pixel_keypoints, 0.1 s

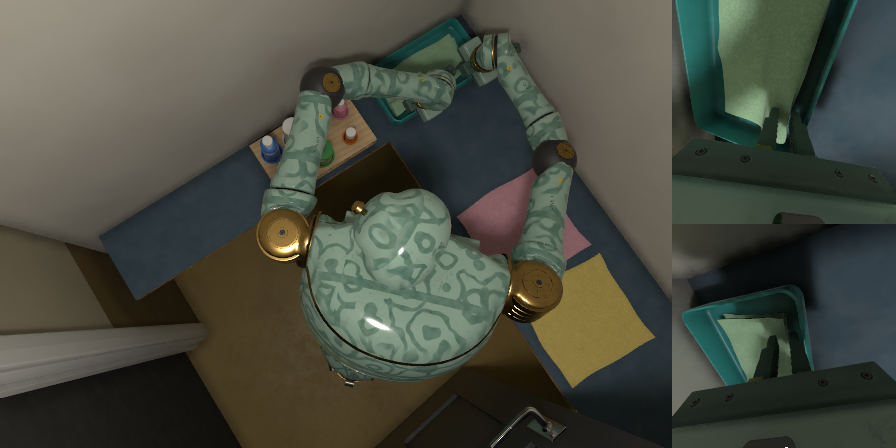R 340 -410 1518, -15 -6 99, 53 84 13, 16. L 197 -319 1504, -16 -7 98, 52 84 15, 16. Base. Camera 1472, 1 -16 -99

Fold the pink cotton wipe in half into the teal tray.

R645253493623258494630276494 L588306493 B500500500
